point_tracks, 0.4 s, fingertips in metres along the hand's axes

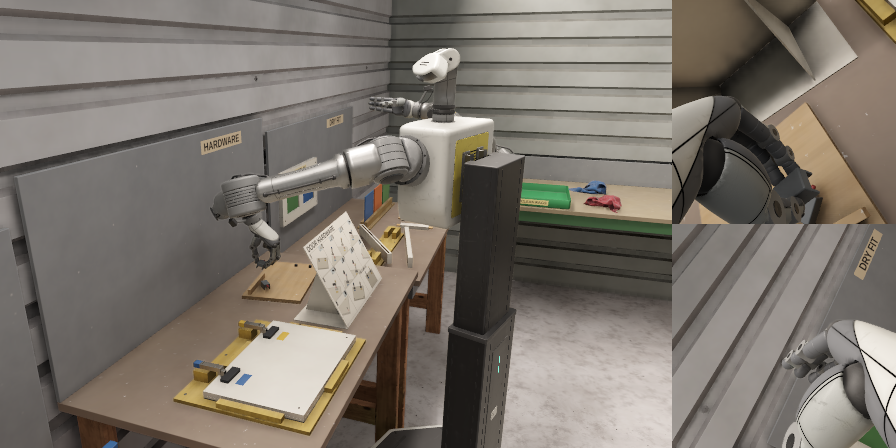R 162 -479 2087, -97 -4 -25, -23 -26 94, 104, tips 9 -10 133, 25 112 135, 7 113 135, -11 113 131. L -250 128 1808, -23 84 49, -96 -28 4, 17, tips 16 -34 134, 26 -66 136, 7 -68 135, -12 -47 60. Base. Camera 809, 0 -95 -31
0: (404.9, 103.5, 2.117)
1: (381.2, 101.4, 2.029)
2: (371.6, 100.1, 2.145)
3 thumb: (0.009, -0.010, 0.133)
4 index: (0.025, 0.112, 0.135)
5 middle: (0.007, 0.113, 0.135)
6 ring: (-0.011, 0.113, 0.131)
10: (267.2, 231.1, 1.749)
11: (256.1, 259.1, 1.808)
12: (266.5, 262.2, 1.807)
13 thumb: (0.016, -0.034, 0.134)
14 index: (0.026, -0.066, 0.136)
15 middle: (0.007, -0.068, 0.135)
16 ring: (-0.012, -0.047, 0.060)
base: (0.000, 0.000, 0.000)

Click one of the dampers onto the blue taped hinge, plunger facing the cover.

0: (404.9, 103.5, 2.116)
1: (381.2, 101.4, 2.029)
2: (371.6, 100.0, 2.145)
10: (261.5, 237.7, 1.670)
11: (251.3, 267.4, 1.726)
12: (256.9, 270.4, 1.720)
13 thumb: (0.018, -0.054, 0.127)
14 index: (0.024, -0.055, 0.132)
15 middle: (0.007, -0.059, 0.131)
